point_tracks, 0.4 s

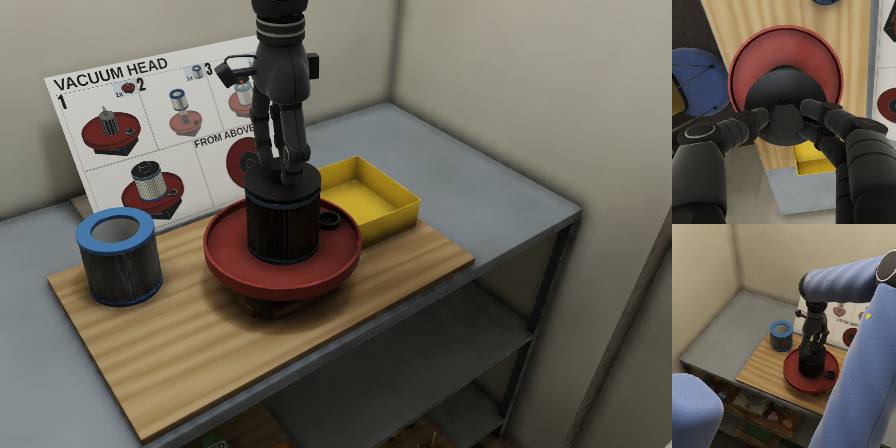R -75 -87 854, -4 81 59, -37 -56 74, 35, tips 0 -29 176, 15 28 178, -15 29 178. Base. Camera 679, 5 -80 -59
0: (280.6, 81.3, 0.783)
1: (288.0, 171.0, 0.833)
2: (275.9, 152.2, 0.874)
3: (0.000, -0.029, 0.176)
4: (0.015, 0.028, 0.178)
5: (-0.015, 0.029, 0.178)
base: (0.000, 0.000, 0.000)

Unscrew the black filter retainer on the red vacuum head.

0: (280.2, 80.3, 0.783)
1: (275.7, 172.4, 0.827)
2: (287.4, 149.3, 0.880)
3: (0.000, -0.035, 0.176)
4: (0.015, 0.035, 0.178)
5: (-0.015, 0.036, 0.178)
